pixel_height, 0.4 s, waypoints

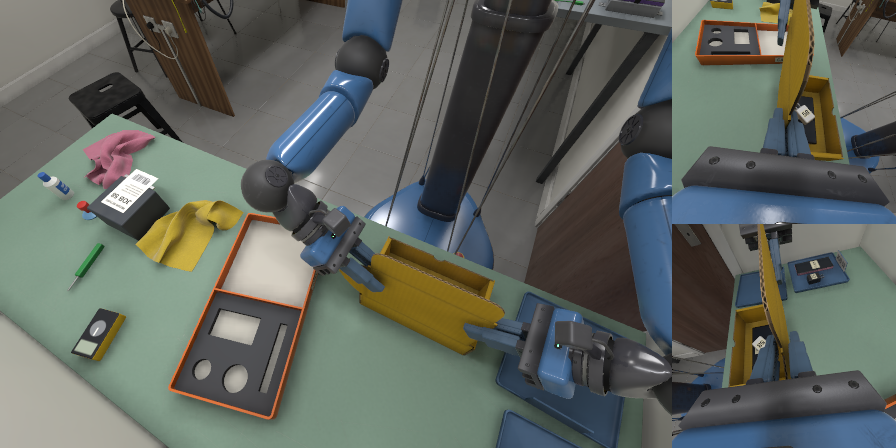R 40 479 194, 71 57 -41, -50 -1 -87, 18. L 183 493 118, -70 57 43, 52 0 85, 7. Base. Camera 650, -5 85 53, 100 6 0

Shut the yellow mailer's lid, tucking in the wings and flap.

R349256205 L475326157500500500493
